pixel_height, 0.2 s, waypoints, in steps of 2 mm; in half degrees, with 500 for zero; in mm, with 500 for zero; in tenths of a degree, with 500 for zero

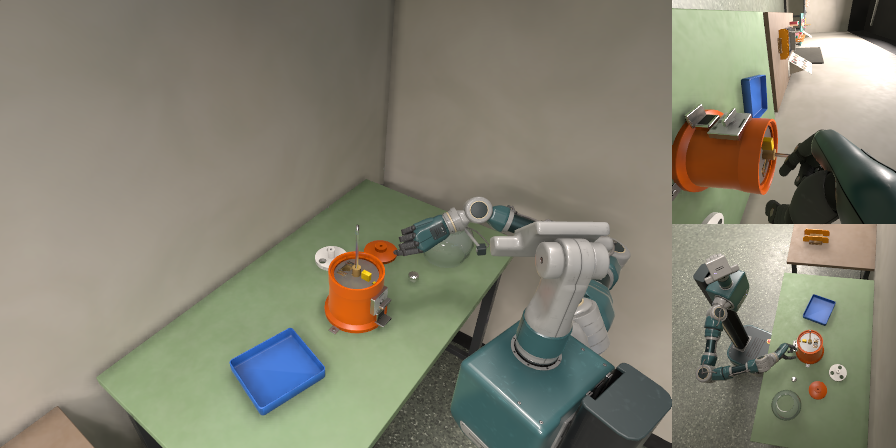R 174 854 992, -67 63 40, -60 -14 -78, 18, tips 15 24 125, 15 70 126, 7 43 74, -10 41 65, -21 39 60. Base. Camera 1910, -1 61 79, 100 1 0

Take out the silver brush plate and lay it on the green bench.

R388254531502500500501t500500500i500500500m500499499r500500500l501501499 B500500500
